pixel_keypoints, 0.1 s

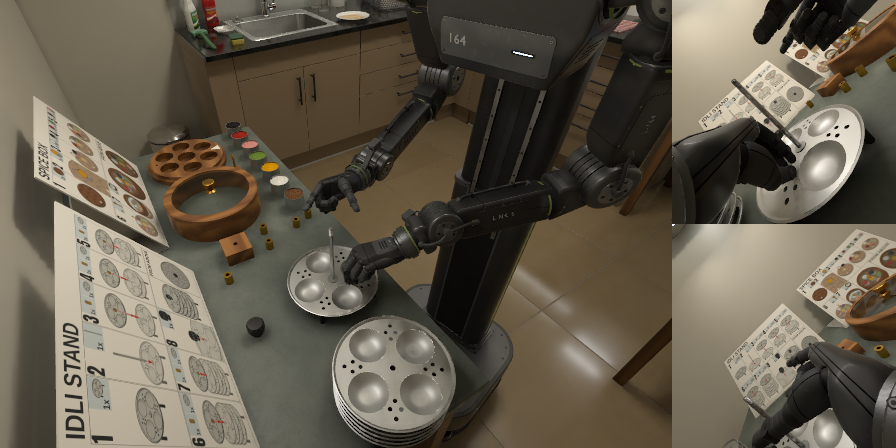R -10 -32 749, -2 69 -72, -100 -1 3, 60, tips 12 -10 103, 13 89 104, 5 36 63, -9 34 55, -18 33 51. L 36 108 760, -39 75 53, 88 16 44, 1, tips 13 -33 104, 20 -47 105, 5 -47 106, -8 -34 56, -18 -33 50. Base. Camera 632, -2 -75 -67

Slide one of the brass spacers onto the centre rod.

R494411491506472502473471506t500511501i500489501m500500500r500500500l500500500 L544511496530579508504574485t498532501i500489500m500489500r500500500l501501500 B500500500
